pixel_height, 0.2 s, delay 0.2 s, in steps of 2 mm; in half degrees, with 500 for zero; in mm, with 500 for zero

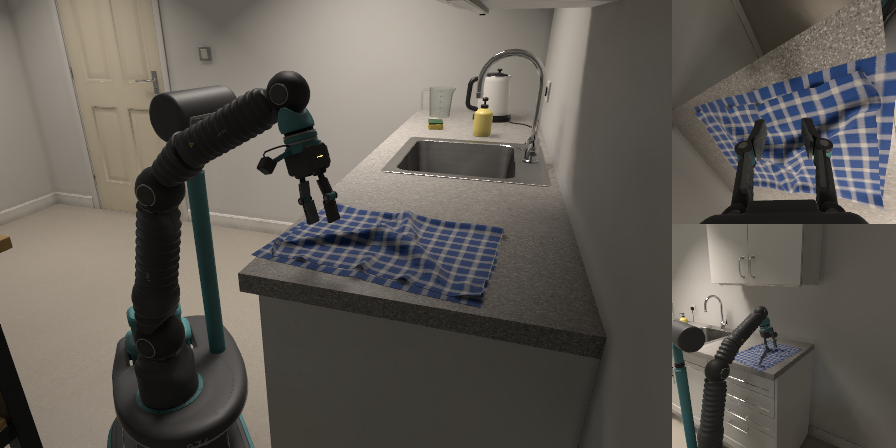R -29 328 820, 25 95 -20, -71 32 63, 45. Camera 1333, 0 39 92, 100 1 0

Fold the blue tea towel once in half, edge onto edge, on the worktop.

R285213497534542506500
